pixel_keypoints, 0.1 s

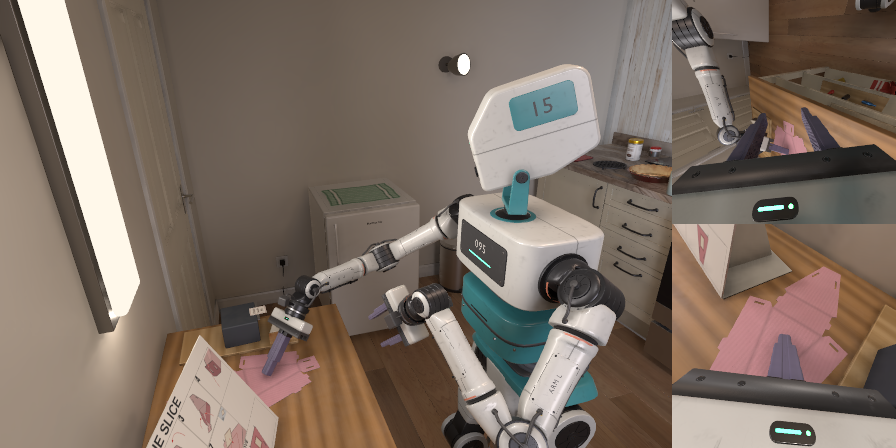R -193 414 1199, -43 88 -19, -74 -22 63, 0. L 116 275 1108, -32 44 84, 40 87 -30, 64. Base. Camera 846, -6 -92 -38

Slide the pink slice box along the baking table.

R456659505442722504435715508 L563645501550682503536637501 B500500500
